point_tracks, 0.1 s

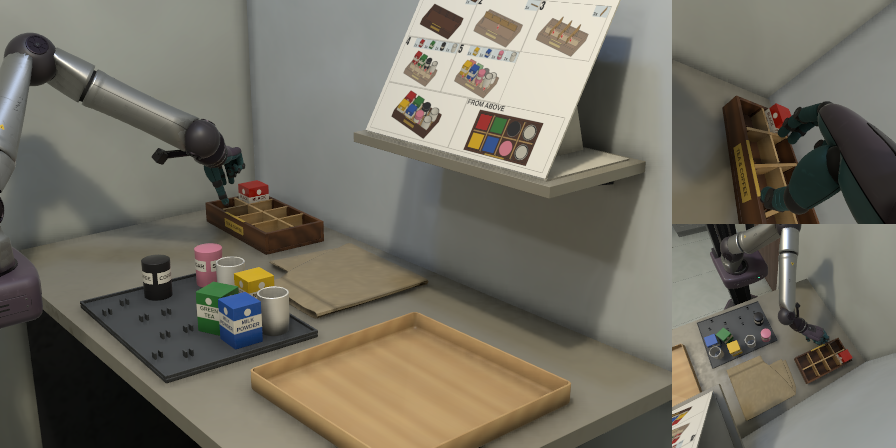R -244 -77 2124, 21 77 61, -3 -61 79, 62, tips 15 8 124, 24 85 125, 6 85 126, -10 40 66, -21 40 59. Base. Camera 717, -2 -95 -32
0: (209.3, 143.9, 2.052)
1: (223.7, 199.2, 2.092)
2: (225.9, 177.6, 2.157)
3: (0.015, 0.008, 0.124)
4: (0.024, 0.085, 0.125)
5: (0.006, 0.085, 0.126)
6: (-0.010, 0.040, 0.066)
7: (-0.021, 0.040, 0.059)
base: (0.000, 0.000, 0.000)

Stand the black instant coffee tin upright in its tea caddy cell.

0: (205.7, 150.7, 1.994)
1: (210.9, 208.2, 2.039)
2: (220.3, 184.9, 2.101)
